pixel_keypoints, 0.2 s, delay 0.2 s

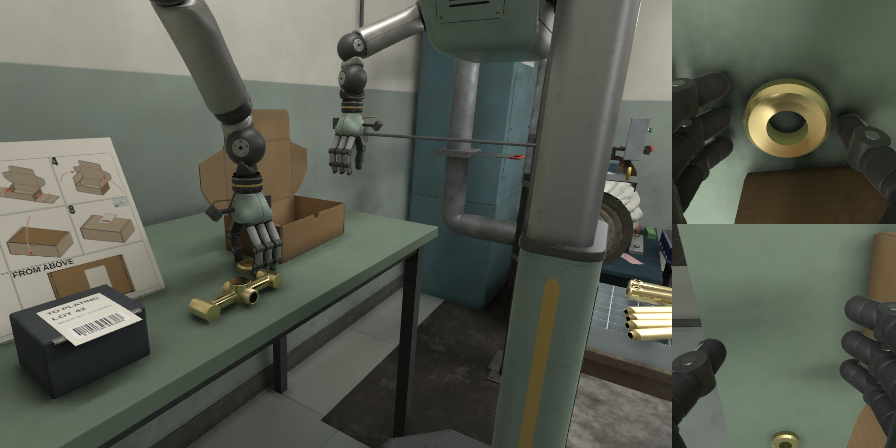R 41 -164 1188, -2 96 27, -53 22 -82, 75, tips 0 -47 145, 23 45 147, 0 45 146, -23 45 146. L -176 75 868, -1 96 27, -74 -19 64, 68, tips 0 44 145, 23 -42 146, 0 -42 147, -23 -42 147. Base. Camera 336, 2 -96 -28

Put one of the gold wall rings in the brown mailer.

R514348500520410497506415503t500501500i500500500m500501500 L412470502403548499427563504t500499500i500502500m500502500r500502500 B500500500
